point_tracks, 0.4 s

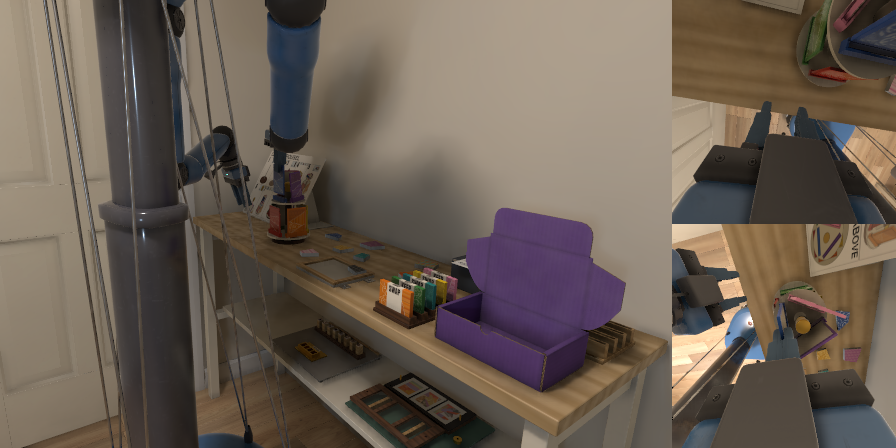R -187 -183 1451, -11 94 34, 81 -11 57, 3. L -310 -75 1487, 22 89 40, 59 21 -78, 36. Base. Camera 1253, 2 -97 -23
0: (280.5, 130.5, 1.411)
1: (275.1, 167.4, 1.444)
2: (281.2, 167.1, 1.457)
10: (231.9, 167.2, 1.439)
11: (246.6, 202.1, 1.465)
12: (239.5, 199.4, 1.509)
base: (0.000, 0.000, 0.000)

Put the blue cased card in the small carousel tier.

0: (281.0, 130.9, 1.409)
1: (275.9, 167.8, 1.443)
2: (281.3, 167.5, 1.455)
10: (231.9, 167.1, 1.438)
11: (246.6, 202.1, 1.464)
12: (239.5, 199.3, 1.508)
